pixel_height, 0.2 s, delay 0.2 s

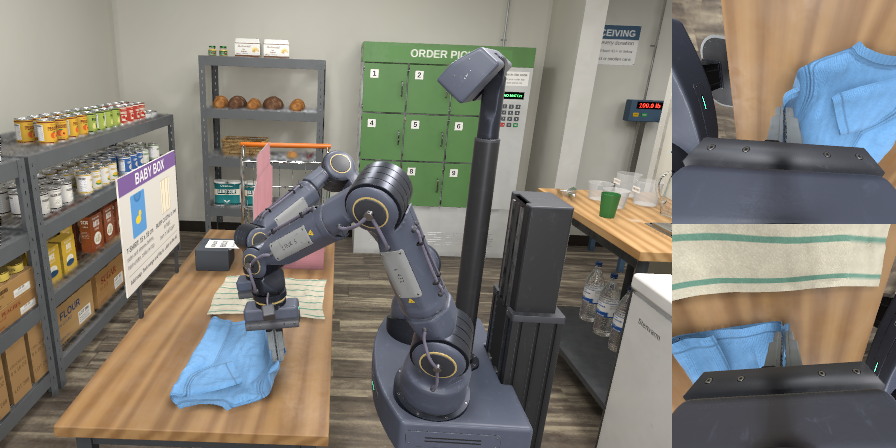R -158 636 1184, 17 99 0, 99 -17 1, 4. L -103 597 952, 12 99 0, -99 12 -1, 2. Base. Camera 666, 1 30 95, 100 -4 0

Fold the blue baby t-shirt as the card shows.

R262315037499500489502 L258345089499500492498 B500500500
